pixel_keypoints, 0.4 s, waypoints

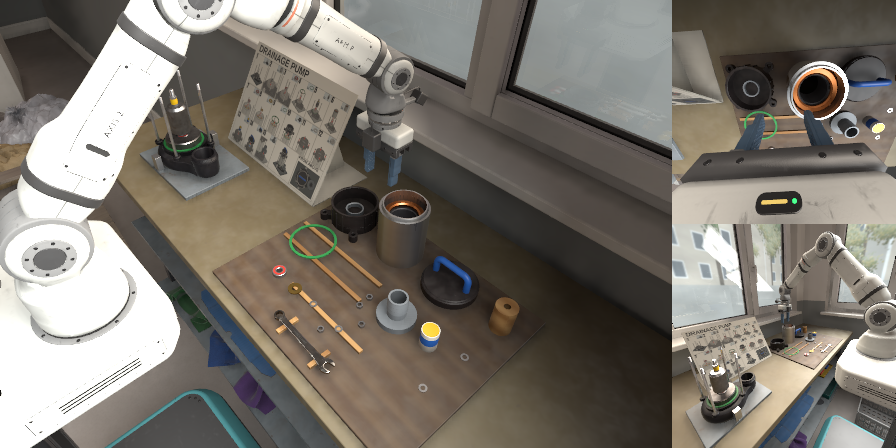R 94 -108 993, 0 73 69, 67 51 -54, 56. Base. Camera 809, -1 -73 -68

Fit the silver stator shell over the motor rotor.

R573373489555434490582460489 B500500500
